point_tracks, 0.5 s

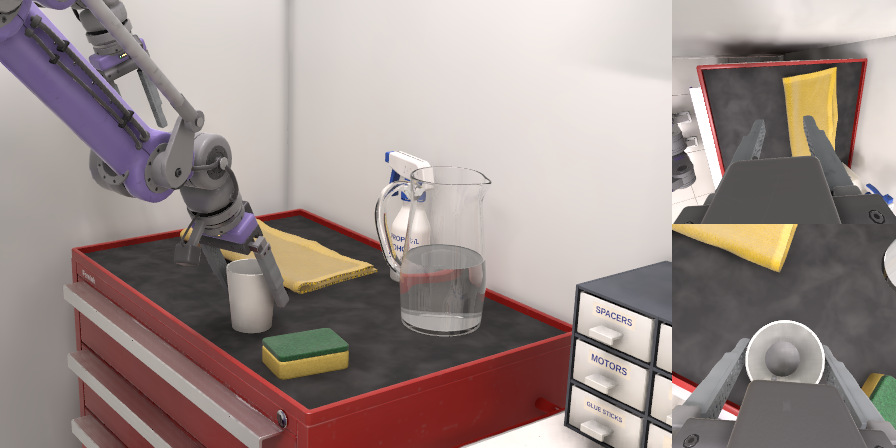R -111 90 1454, 26 71 65, 84 17 -52, 78. L -300 -153 1688, 25 84 48, 74 -48 46, 45. Camera 1350, 2 -96 -29
0: (224.8, 226.9, 1.375)
1: (225.2, 282.0, 1.479)
2: (282.7, 296.9, 1.428)
10: (118.4, 56.8, 1.631)
11: (161.7, 117.4, 1.703)
12: (128.0, 135.5, 1.673)

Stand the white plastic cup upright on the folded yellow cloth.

0: (226.9, 230.5, 1.380)
1: (229.2, 285.8, 1.482)
2: (282.4, 299.6, 1.435)
